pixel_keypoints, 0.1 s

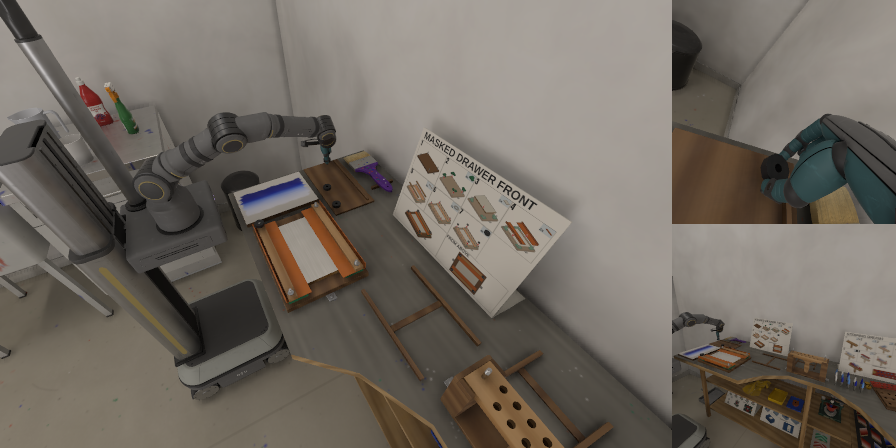R -34 -256 1198, 5 71 70, 6 -71 71, 12, tips 12 22 104, 12 58 105, 6 36 54. Base. Camera 703, -5 -71 -71

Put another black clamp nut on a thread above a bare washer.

R488352486490397491491393483t501510497i501490498m500501499
